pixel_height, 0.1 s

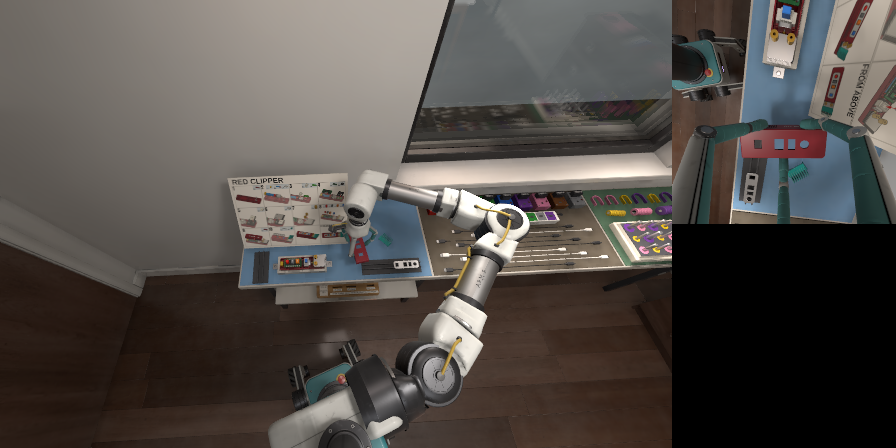R 66 910 425, 1 100 2, 29 -2 96, 60, tips 0 -35 199, 30 17 199, -35 19 200. Base. Head -22 60. Camera 1009, 0 87 49, 100 0 0

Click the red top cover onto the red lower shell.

R335250099499449499485t500503499i495497499m509495499 B500500500
